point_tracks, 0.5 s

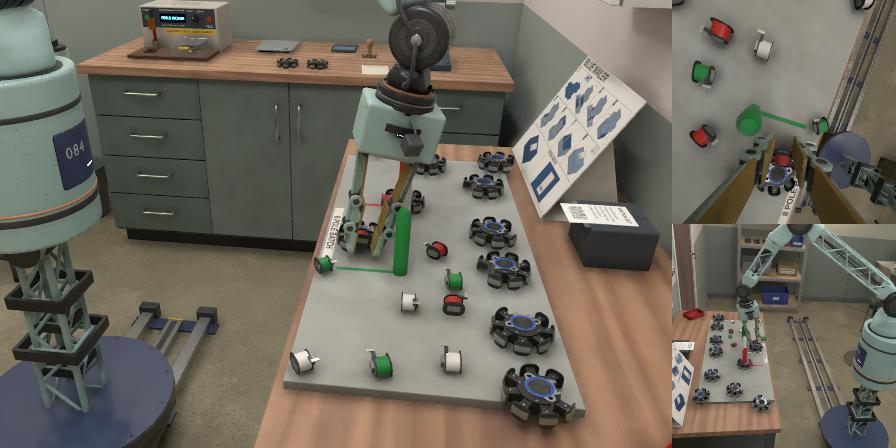R 49 23 987, -22 85 48, -97 -16 -17, 30. Base. Camera 1384, 1 -89 -46
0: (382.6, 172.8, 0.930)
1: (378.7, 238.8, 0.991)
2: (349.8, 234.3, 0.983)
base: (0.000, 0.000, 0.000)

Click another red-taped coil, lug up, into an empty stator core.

0: (375.6, 173.1, 0.931)
1: (371.6, 237.7, 0.991)
2: (359.9, 237.1, 0.989)
